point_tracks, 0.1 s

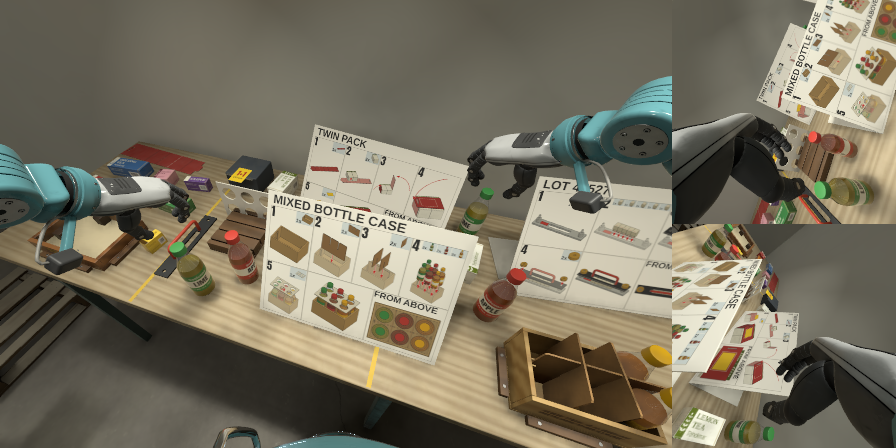R 287 -71 503, 20 42 89, -72 -55 42, 41, tips 15 19 125, 24 75 125, 6 75 125. L -304 0 486, -19 46 87, -66 59 -46, 42, tips 15 -18 124, 24 -75 125, 6 -75 125. Base. Head 0 48. Camera 648, 0 -67 -74
0: (518.1, 138.2, 0.397)
1: (508.9, 192.4, 0.490)
2: (476.5, 175.9, 0.516)
3: (0.015, 0.019, 0.125)
4: (0.024, 0.075, 0.125)
5: (0.006, 0.075, 0.125)
10: (132.4, 182.9, 0.382)
11: (145.5, 233.4, 0.472)
12: (178.6, 212.7, 0.500)
13: (0.015, -0.018, 0.124)
14: (0.024, -0.075, 0.125)
15: (0.006, -0.075, 0.125)
base: (0.000, 0.000, 0.000)
head: (-0.001, 0.832)

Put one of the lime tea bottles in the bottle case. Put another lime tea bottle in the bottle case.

0: (518.9, 136.0, 0.437)
1: (511.8, 186.7, 0.529)
2: (481.9, 170.7, 0.557)
3: (0.015, 0.018, 0.125)
10: (134.3, 194.2, 0.420)
11: (145.1, 240.1, 0.507)
12: (175.4, 219.7, 0.538)
15: (0.006, -0.074, 0.125)
head: (-0.002, 0.832)
